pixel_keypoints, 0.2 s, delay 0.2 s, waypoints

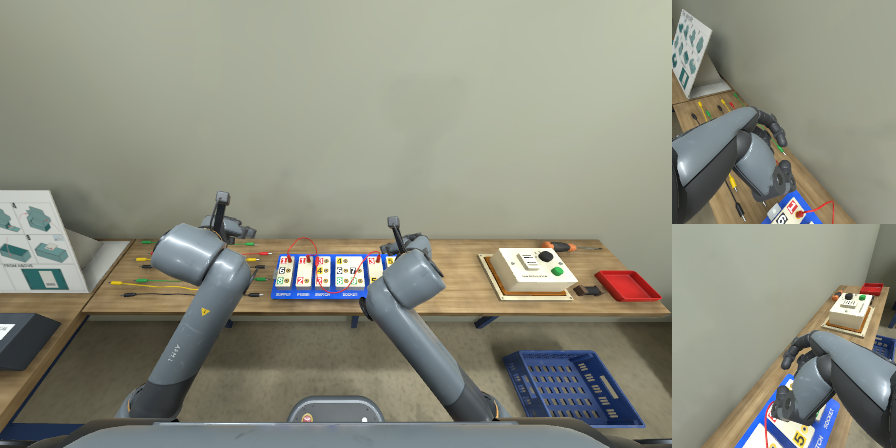R 149 52 569, -36 1 93, 92 -16 35, 13, tips 17 26 107, 26 67 109, 6 44 75, -13 40 66. L -221 10 545, 42 4 91, 88 22 -42, 9, tips 17 -28 107, 26 -64 109, 6 -44 75, -13 -40 67. Base. Head 0 48. Camera 626, 0 -67 -74

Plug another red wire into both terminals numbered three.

R581560613547551595554548589t500500500i500500500m500500500r500500499 L360503501412506504405504499t500500500i500500500m500500500r500500500
